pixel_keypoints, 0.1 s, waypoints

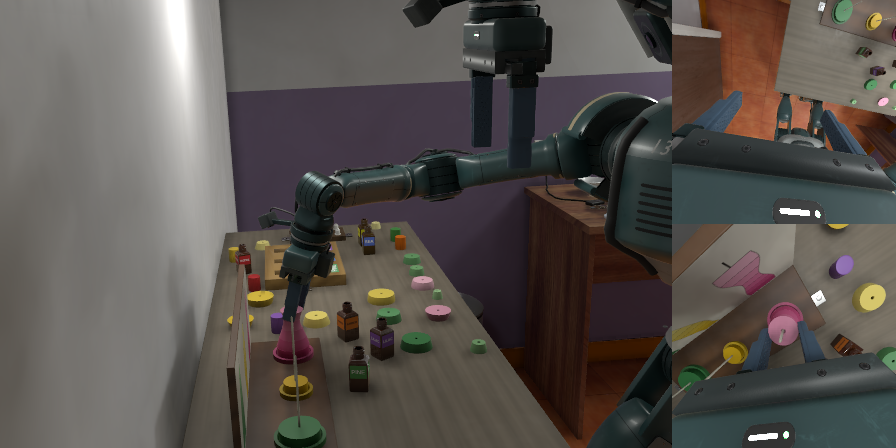R -71 143 1182, -21 92 34, 26 -28 92, 38. L 163 -79 697, 4 96 27, -9 -27 96, 110. Base. Camera 554, -4 -96 -27

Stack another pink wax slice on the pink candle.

R472529499451636496464613504 L663195501 B500499500
